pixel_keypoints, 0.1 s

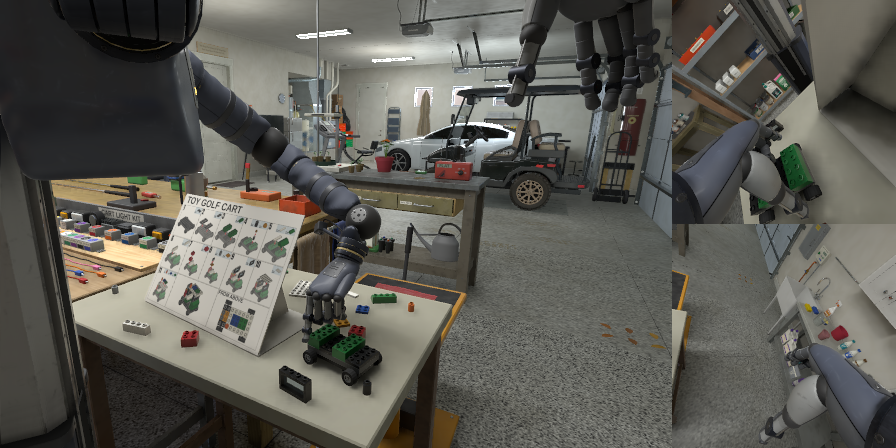R 218 -125 381, -1 97 25, 92 -9 39, 96, tips 15 -12 123, 21 106 124, 4 106 125, -13 107 122, -28 104 102. L -23 202 782, -1 97 25, 63 -19 75, 69, tips 15 11 123, 15 -102 125, 7 -43 74, -10 -41 66, -21 -39 60. Base. Camera 458, 1 -97 -25

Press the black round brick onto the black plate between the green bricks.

R742118500 L494565490505640483481661499t500487501i500511501m500500499r500500500l500500500 B500500500
